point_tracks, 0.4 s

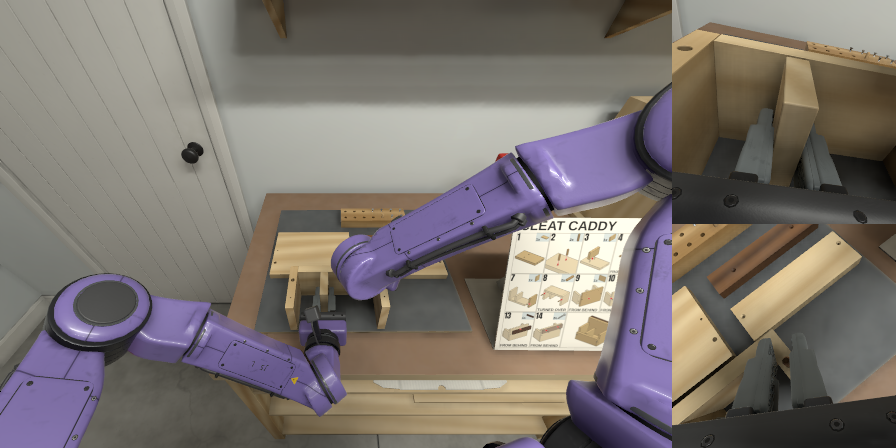R 105 98 585, 32 17 93, 87 34 -36, 16. L -27 169 641, -1 -51 86, 100 -1 0, 22. Base. Head -15 43. Camera 616, 0 -73 -68
0: (372.6, 266.9, 0.473)
1: (375.1, 264.6, 0.592)
2: (390.5, 271.2, 0.579)
10: (321.9, 337.5, 0.538)
11: (332.4, 293.3, 0.641)
12: (315.0, 293.4, 0.641)
base: (0.000, 0.000, 0.000)
head: (-0.270, 0.750)

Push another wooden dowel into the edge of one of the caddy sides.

0: (372.8, 264.1, 0.469)
1: (375.3, 262.3, 0.587)
2: (390.9, 268.9, 0.574)
10: (321.8, 337.4, 0.538)
11: (327.9, 293.3, 0.641)
12: (319.6, 293.3, 0.641)
